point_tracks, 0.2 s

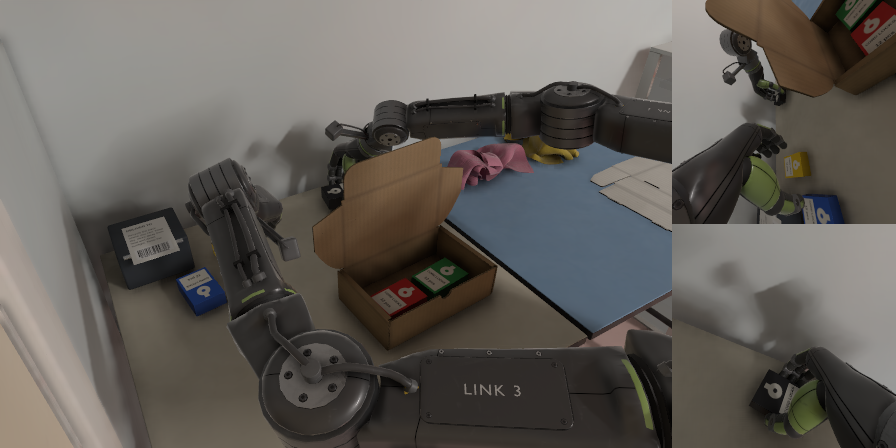R 8 -74 1101, -20 84 51, -37 -54 75, 50, tips 16 10 125, 21 75 125, 4 75 125, -13 74 121, -28 74 109. L -141 30 825, -37 58 73, -52 52 -68, 69, tips 15 -4 125, 21 -88 126, 4 -89 125, -12 -89 122, -27 -88 110. Base. Camera 616, -3 -81 -59
0: (350.9, 136.2, 1.040)
1: (345.3, 196.6, 1.074)
2: (332.8, 180.4, 1.127)
3: (0.016, 0.010, 0.125)
4: (0.021, 0.075, 0.125)
5: (0.004, 0.075, 0.125)
6: (-0.013, 0.074, 0.121)
7: (-0.028, 0.074, 0.109)
10: (267.5, 195.3, 0.738)
11: (228.2, 257.3, 0.795)
12: (263.9, 226.9, 0.855)
13: (0.015, -0.004, 0.125)
14: (0.021, -0.088, 0.126)
15: (0.004, -0.089, 0.125)
16: (-0.012, -0.089, 0.122)
17: (-0.027, -0.088, 0.110)
base: (0.000, 0.000, 0.000)

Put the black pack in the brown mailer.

0: (357.2, 127.9, 1.025)
1: (349.8, 187.7, 1.065)
2: (339.7, 175.1, 1.106)
3: (0.015, 0.025, 0.123)
4: (0.021, 0.068, 0.124)
5: (0.004, 0.070, 0.124)
6: (-0.013, 0.073, 0.122)
7: (-0.028, 0.073, 0.109)
10: (267.6, 195.2, 0.738)
11: (228.1, 257.4, 0.795)
12: (264.0, 226.8, 0.855)
16: (-0.012, -0.088, 0.122)
17: (-0.028, -0.091, 0.108)
